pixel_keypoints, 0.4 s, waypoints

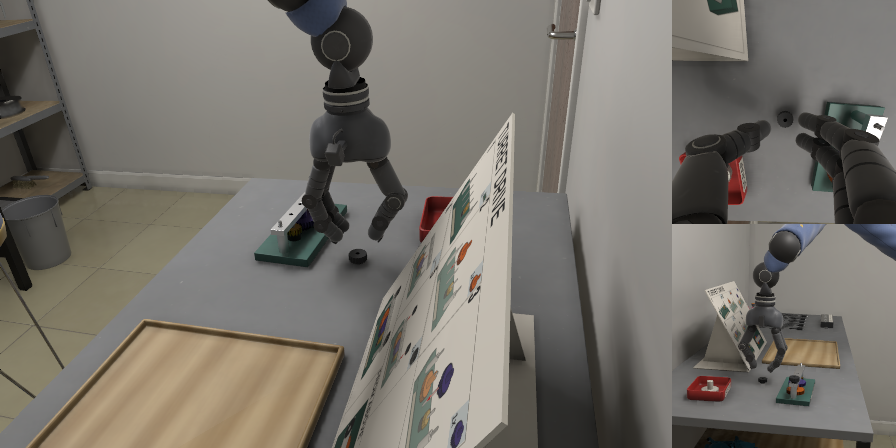R 30 3 822, 9 88 47, -94 -8 32, 34, tips 0 -29 176, 15 28 178, -15 27 178. Base. Camera 1282, -8 -87 -48

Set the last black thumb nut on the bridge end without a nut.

R515419522537531521506526519t500500500i500500500m500500500 B500500500
